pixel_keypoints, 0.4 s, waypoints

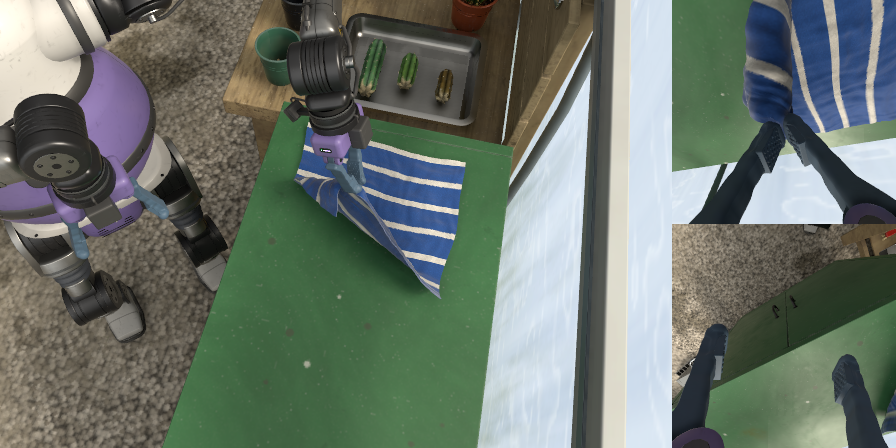R -294 4 770, -1 44 90, 85 -46 24, 100. L 27 -66 871, 23 65 73, 39 -75 54, 1. Camera 1886, 1 -44 -90

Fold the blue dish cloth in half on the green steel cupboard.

R251437500 L513275544529366538523380534
